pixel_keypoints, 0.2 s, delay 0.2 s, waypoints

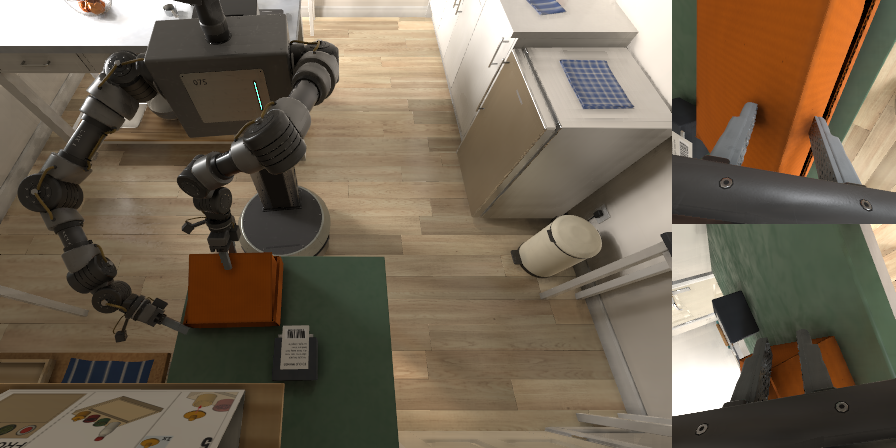R -447 309 895, 80 53 29, -46 22 86, 25. L -318 104 915, 1 81 59, -3 -59 81, 50. Base. Camera 994, 0 -46 -89

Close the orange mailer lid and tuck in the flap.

R309628500348656500348654500 L389501535400540527393563515 B500500500
